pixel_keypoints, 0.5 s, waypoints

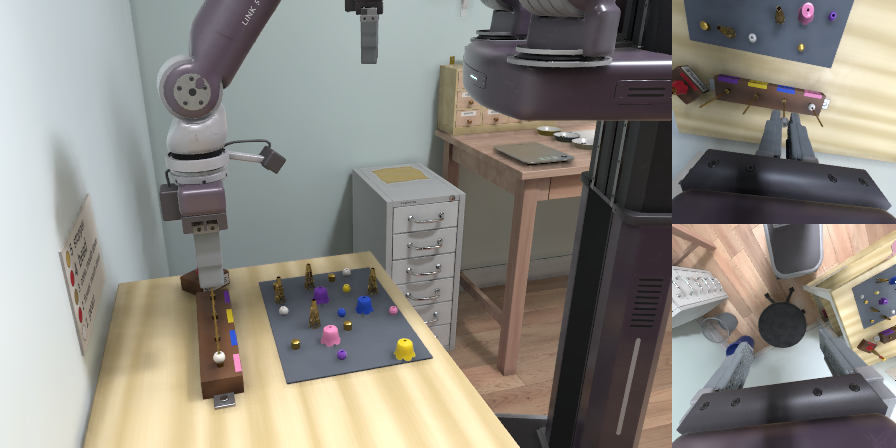R 65 -326 1073, 2 93 37, -9 37 -92, 94. L -153 60 686, 2 93 37, 25 36 -90, 13. Base. Camera 431, -2 -93 -37

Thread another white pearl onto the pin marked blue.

R533148500534242500532251500 L367473519379615521377598514 B500500500
